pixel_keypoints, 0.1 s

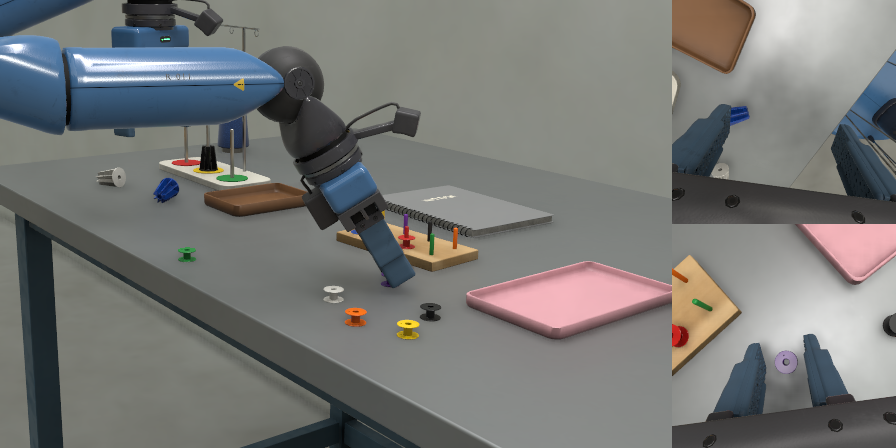R 61 44 1014, 50 81 30, 16 26 -95, 37. L -238 -134 1249, -2 97 26, -56 21 -80, 94. Camera 323, 2 -97 -26

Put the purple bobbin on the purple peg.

R500421500555557483558565518 L315207500
